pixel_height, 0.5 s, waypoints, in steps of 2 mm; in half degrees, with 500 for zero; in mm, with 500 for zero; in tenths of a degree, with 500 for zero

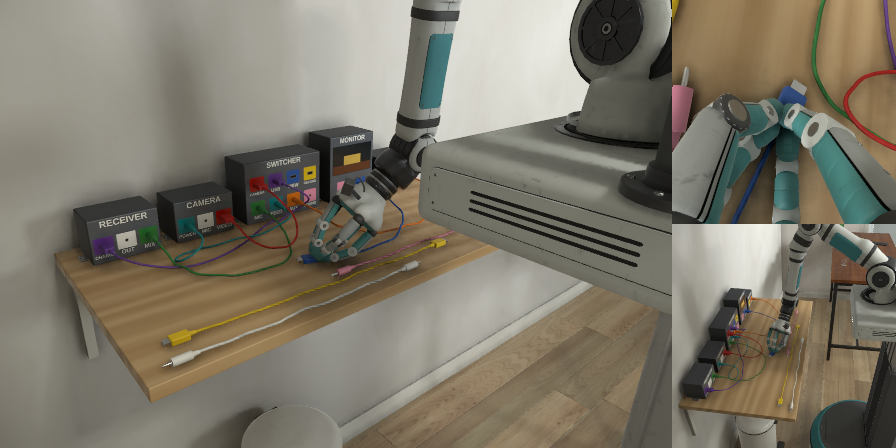R -23 399 847, -67 70 -25, -14 22 97, 9, tips 0 -13 147, 6 -2 149, 9 10 147, -4 10 145, -9 -6 146. Base. Camera 1336, 0 38 93, 100 -1 0

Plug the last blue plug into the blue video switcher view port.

R320250469500499499491t500508496i490504494m493492495r501493497l505505497 B500500500
